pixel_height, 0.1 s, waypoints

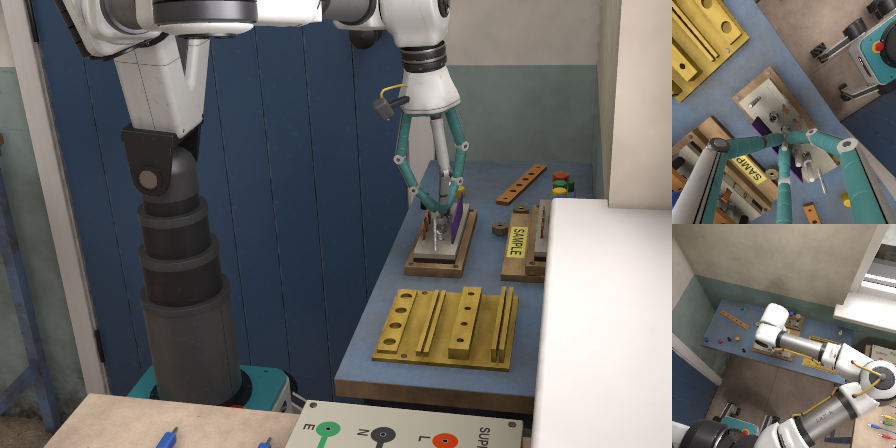R 117 496 1159, 9 100 2, -14 -1 99, 5, tips 0 -6 200, 8 5 200, -9 6 201. Base. Camera 569, -3 41 91, 100 7 0

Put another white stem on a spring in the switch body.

R440203074500500500505t500498499i502501499m497502500 B500500500
